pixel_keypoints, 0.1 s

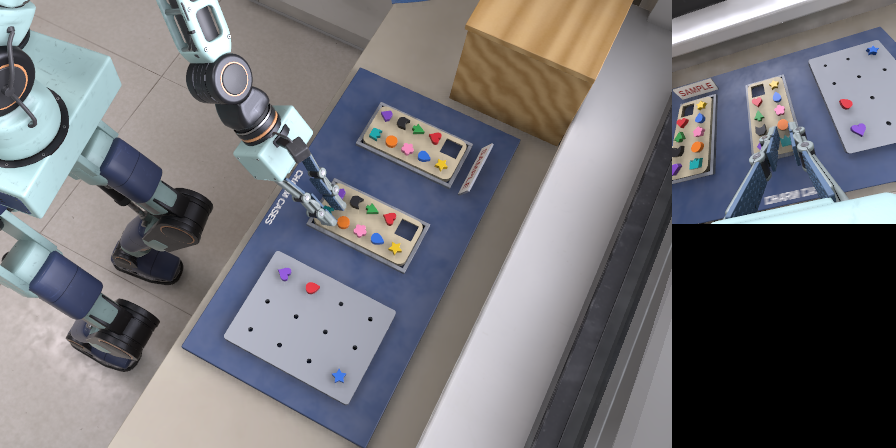R -11 -26 1154, 51 59 62, -47 80 -37, 19. Camera 1098, 2 -41 -91

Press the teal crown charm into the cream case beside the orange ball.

R450402503495469500489484506
